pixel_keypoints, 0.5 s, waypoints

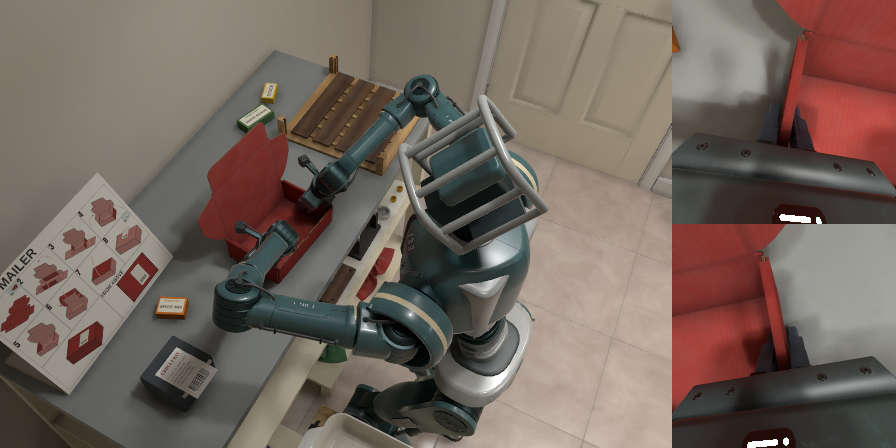R -87 -61 1742, -40 27 87, 54 -70 47, 15. L -222 99 1618, -47 34 81, 55 -61 57, 15. Base. Camera 1365, 0 -61 -79

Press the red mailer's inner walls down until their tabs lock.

R484446501465470503471461500 L431536502417551500410561503 B500500500
